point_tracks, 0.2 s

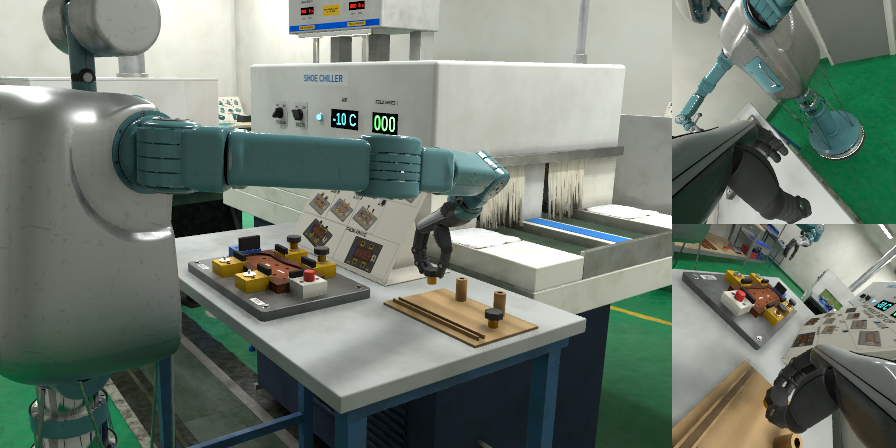R 189 87 1241, 0 97 23, -56 -19 81, 23, tips 15 28 124, 24 66 125, 6 66 125. L -500 -81 1613, -1 97 22, -40 -21 89, 64, tips 15 -7 124, 21 -87 126, 4 -86 125. Base. Camera 442, 1 -97 -23
0: (434.2, 207.2, 1.214)
1: (439.6, 270.4, 1.224)
2: (424.4, 264.9, 1.259)
3: (0.015, 0.028, 0.124)
4: (0.024, 0.066, 0.125)
5: (0.006, 0.066, 0.125)
10: (134.3, 143.5, 1.587)
11: (135.1, 188.4, 1.651)
12: (139.2, 193.9, 1.576)
13: (0.015, -0.007, 0.124)
14: (0.021, -0.087, 0.126)
15: (0.004, -0.086, 0.125)
base: (0.000, 0.000, 0.000)

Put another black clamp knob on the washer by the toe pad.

0: (421.2, 190.9, 1.210)
1: (425.0, 253.4, 1.227)
2: (413.5, 250.4, 1.248)
3: (0.017, 0.046, 0.119)
4: (0.023, 0.056, 0.122)
5: (0.006, 0.057, 0.122)
10: (134.3, 143.6, 1.587)
11: (135.2, 188.5, 1.651)
12: (139.3, 194.0, 1.576)
